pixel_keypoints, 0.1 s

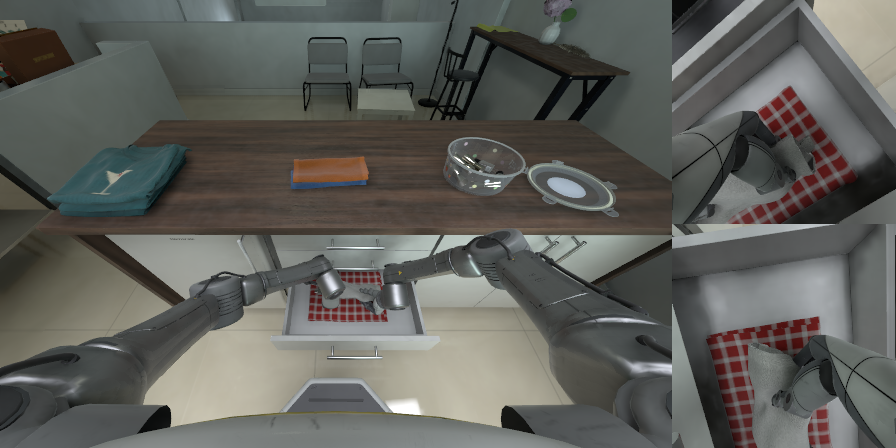R 116 288 930, -61 -14 78, 35 84 42, 3, tips 16 38 135, 25 58 137, 4 57 137, -11 53 132. L -33 272 944, -1 -16 99, 0 -99 -16, 0, tips 17 -39 134, 25 -55 136, 2 -54 136, -12 -51 131. Base. Head 0 49. Camera 1379, 0 -66 -75

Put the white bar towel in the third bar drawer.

R548623503526604506526607500t506545477i495473487m502483491r500498499 L489619503490594503490601503t506458477i493526487m504514492r500499500 B500500500 E500500
